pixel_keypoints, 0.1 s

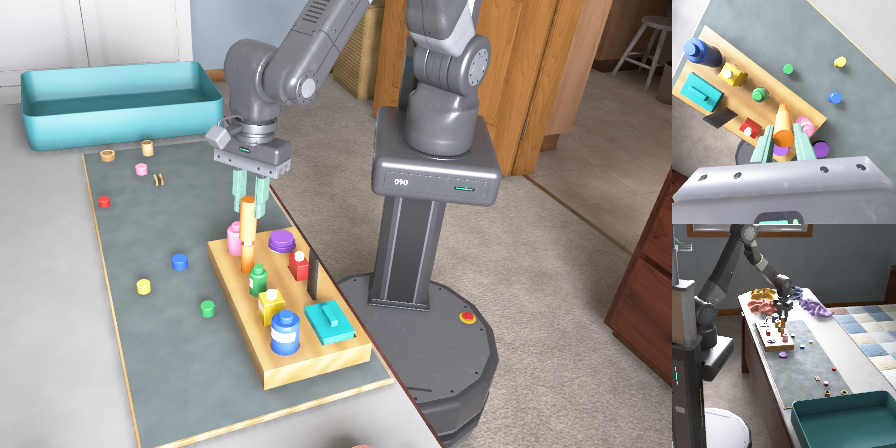R -140 -28 968, -12 87 48, -91 -29 30, 26. Base. Camera 1400, 8 -83 -55

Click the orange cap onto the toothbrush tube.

R417375504423483505404474502 B500500500
